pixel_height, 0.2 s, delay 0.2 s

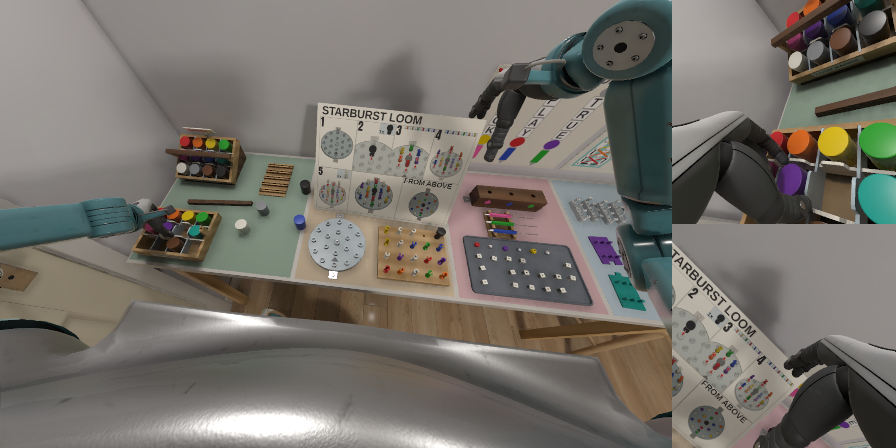R 271 273 351, 0 100 0, 11 0 99, 96, tips 15 -12 123, 21 106 124, 4 106 125. L -483 555 310, 0 100 0, 62 0 -78, 27, tips 15 -18 124, 15 -76 125, 6 -44 74. Base. Camera 604, 0 87 50, 100 0 0

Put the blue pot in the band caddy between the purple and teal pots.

R482131331t500500500 L163223063500500500499t500500500i500501500m500500500 B500500500
